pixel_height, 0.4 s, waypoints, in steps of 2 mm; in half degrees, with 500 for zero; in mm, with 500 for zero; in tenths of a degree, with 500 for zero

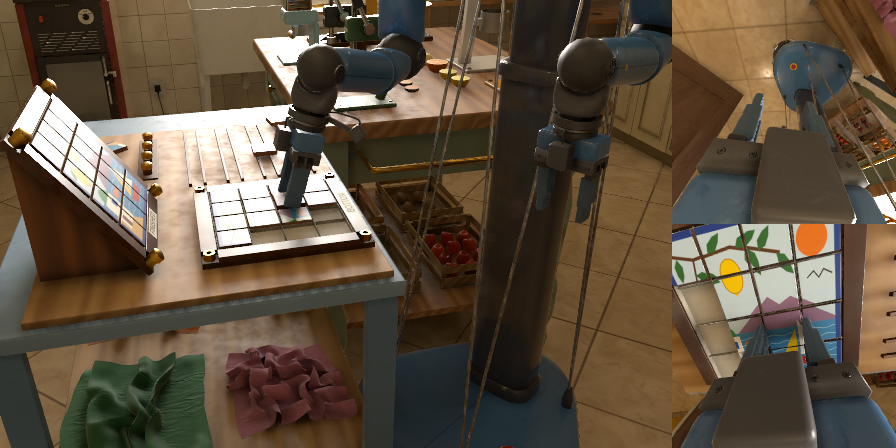R -86 472 1026, -26 96 -6, -24 -1 97, 49. L 352 450 916, 1 100 0, -70 0 71, 56. Base. Camera 1399, -1 46 89, 100 1 0

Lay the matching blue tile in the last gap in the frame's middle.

R289192464500500499515 L562206474 B500500500
